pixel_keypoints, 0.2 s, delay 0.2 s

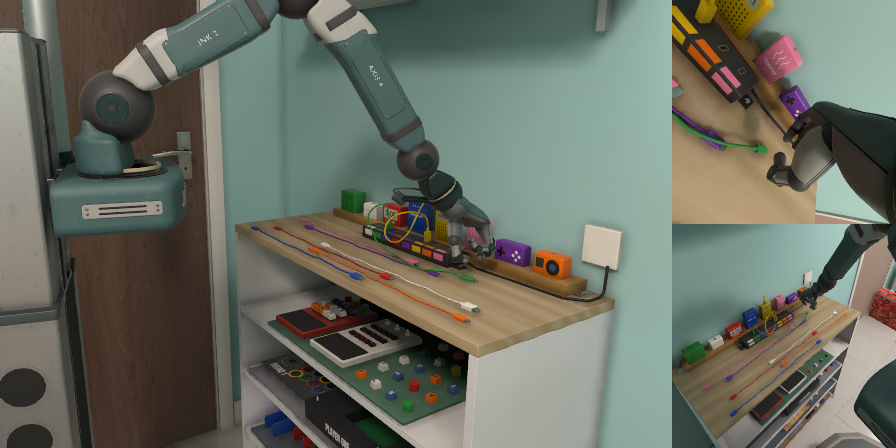R 265 77 1105, 13 99 1, 87 -12 48, 11, tips 18 29 106, 18 66 108, 6 44 74. Base. Camera 376, 1 -97 -24

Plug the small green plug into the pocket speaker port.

R619489519626581509639575515t500498500i500502500m500500500 B500500500
